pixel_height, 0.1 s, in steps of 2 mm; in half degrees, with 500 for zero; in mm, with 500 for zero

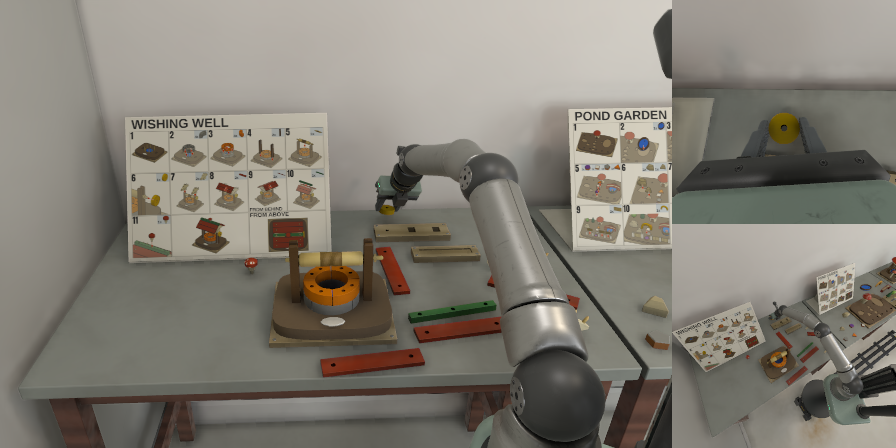R 139 665 1312, -22 83 52, 97 14 20, 43. Camera 1611, 0 48 88, 100 1 0

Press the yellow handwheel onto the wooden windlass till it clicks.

R387208476491510512488
